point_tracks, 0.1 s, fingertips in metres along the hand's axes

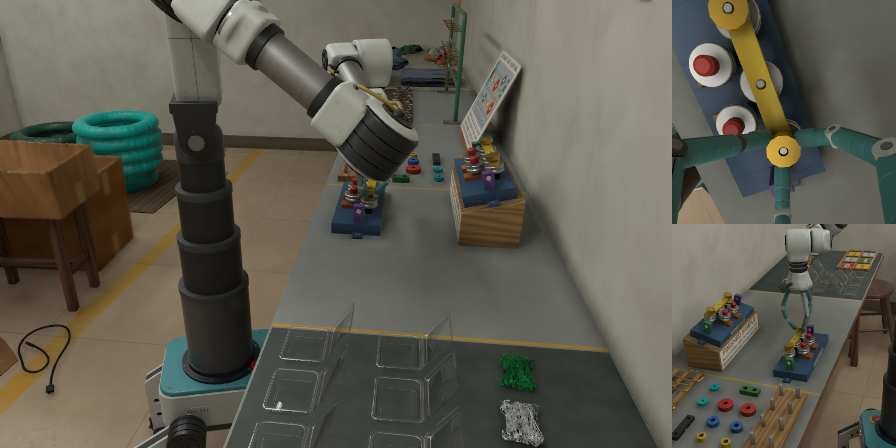R 76 -77 1254, 0 91 43, 55 35 -76, 23, tips 0 -18 199, 15 8 198, -16 8 198. Base. Camera 544, 0 -91 -42
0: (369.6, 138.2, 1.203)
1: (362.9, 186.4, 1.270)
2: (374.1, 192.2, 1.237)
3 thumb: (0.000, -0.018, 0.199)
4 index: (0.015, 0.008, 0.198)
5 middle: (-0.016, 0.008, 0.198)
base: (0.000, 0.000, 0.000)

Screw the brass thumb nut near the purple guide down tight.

0: (369.8, 137.0, 1.201)
1: (361.3, 185.8, 1.265)
2: (375.9, 190.6, 1.238)
3 thumb: (0.000, -0.019, 0.198)
4 index: (0.016, 0.008, 0.198)
5 middle: (-0.017, 0.008, 0.198)
